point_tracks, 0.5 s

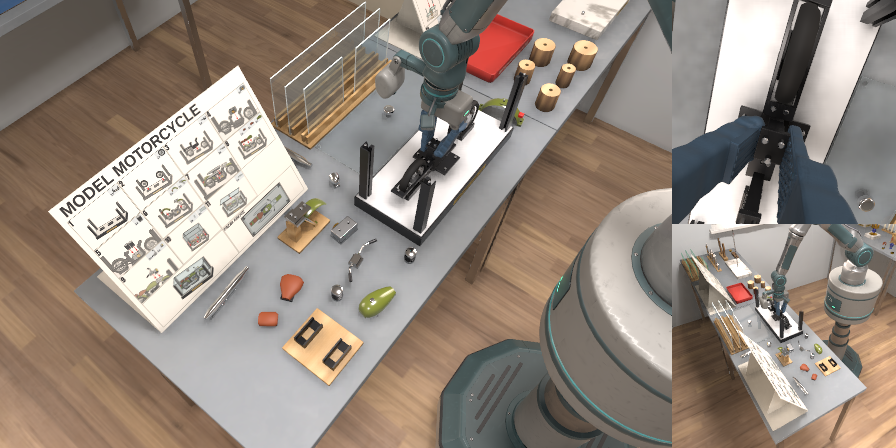R 191 -163 1108, 1 55 84, -78 -52 35, 19. Base. Camera 1706, -2 -55 -83
0: (436.9, 99.5, 1.008)
1: (436.5, 147.4, 1.101)
2: (420.5, 138.6, 1.115)
base: (0.000, 0.000, 0.000)

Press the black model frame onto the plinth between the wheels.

0: (436.4, 99.1, 1.009)
1: (438.6, 148.4, 1.100)
2: (417.6, 136.9, 1.118)
